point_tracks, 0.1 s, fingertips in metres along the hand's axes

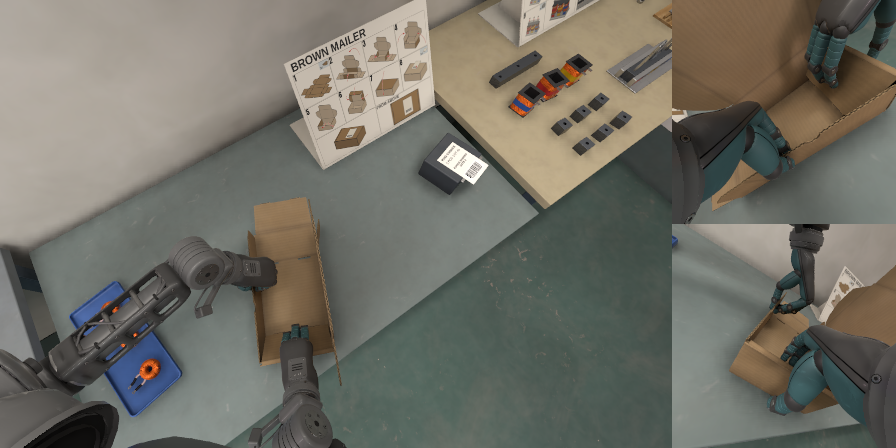R -88 288 728, -2 26 96, -17 -95 26, 60, tips 15 9 124, 22 83 125, 4 85 125, -13 85 121. L -181 146 778, -20 38 90, -96 9 -25, 0, tips 15 -31 123, 20 -42 123, 3 -44 123, -12 -44 120. Base. Head 26 69. Camera 1618, 0 -36 -93
0: (288.5, 361.4, 0.612)
1: (297.6, 373.1, 0.718)
2: (292.4, 334.8, 0.738)
3 thumb: (0.015, 0.009, 0.124)
4 index: (0.022, 0.083, 0.125)
5 middle: (0.004, 0.085, 0.125)
6 ring: (-0.013, 0.085, 0.121)
10: (257.9, 272.6, 0.670)
11: (253.9, 285.7, 0.775)
12: (262.6, 284.5, 0.780)
13 thumb: (0.015, -0.031, 0.123)
14 index: (0.020, -0.042, 0.123)
15 middle: (0.003, -0.044, 0.123)
16 ring: (-0.012, -0.044, 0.120)
base: (0.000, 0.000, 0.000)
head: (0.452, 1.199)

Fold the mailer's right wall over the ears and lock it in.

0: (288.4, 362.2, 0.613)
1: (297.6, 373.2, 0.719)
2: (292.5, 336.2, 0.739)
3 thumb: (0.015, 0.012, 0.124)
4 index: (0.022, 0.082, 0.125)
5 middle: (0.004, 0.082, 0.125)
6 ring: (-0.013, 0.083, 0.121)
10: (257.7, 274.5, 0.678)
11: (253.6, 287.4, 0.783)
12: (262.2, 286.2, 0.788)
13 thumb: (0.018, -0.060, 0.111)
14 index: (0.019, -0.031, 0.117)
15 middle: (0.005, -0.038, 0.120)
16 ring: (-0.012, -0.042, 0.120)
